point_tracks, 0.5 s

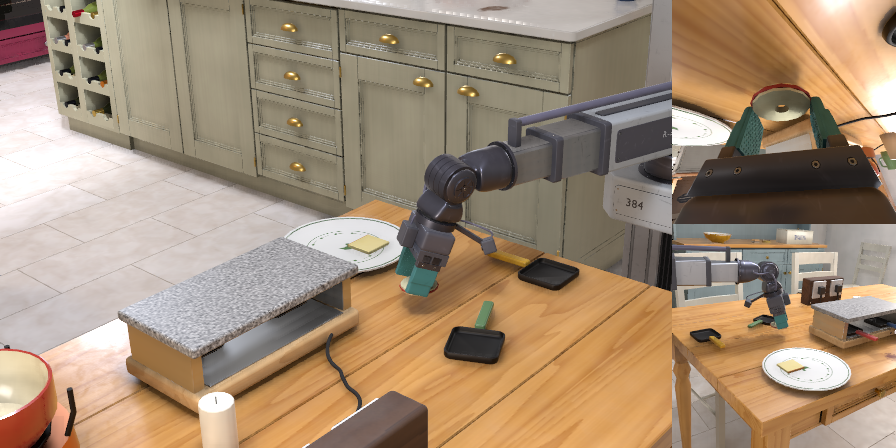R 129 91 1636, -30 89 33, 18 40 -90, 59. Base. Camera 1568, -4 -91 -41
0: (436.4, 213.2, 1.596)
1: (406.3, 267.0, 1.672)
2: (418.2, 288.2, 1.600)
base: (0.000, 0.000, 0.000)

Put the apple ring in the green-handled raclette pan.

0: (477.8, 236.3, 1.508)
1: (442.7, 296.4, 1.571)
2: (465.2, 316.6, 1.508)
